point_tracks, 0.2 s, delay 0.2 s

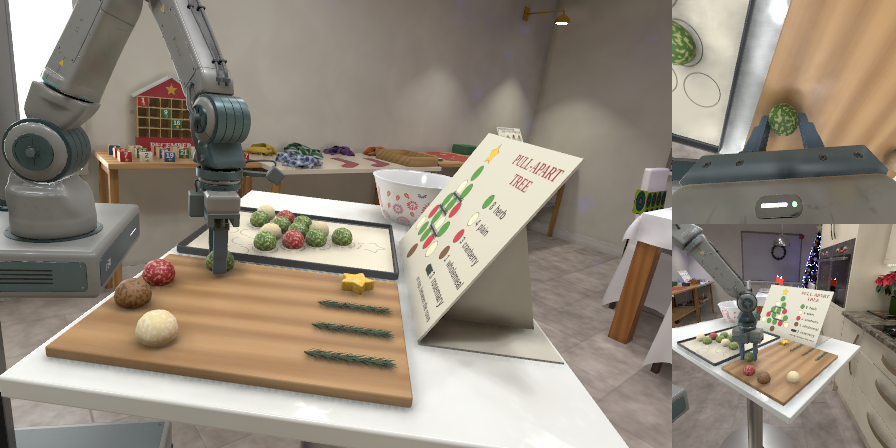R -193 59 704, -10 96 27, 38 29 -88, 40. Base. Camera 303, 10 -95 -28
0: (218.4, 186.9, 0.672)
1: (213.9, 252.7, 0.731)
2: (219.0, 266.1, 0.678)
base: (0.000, 0.000, 0.000)

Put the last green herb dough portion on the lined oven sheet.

0: (223.5, 162.1, 0.682)
1: (218.8, 228.9, 0.741)
2: (223.9, 240.3, 0.689)
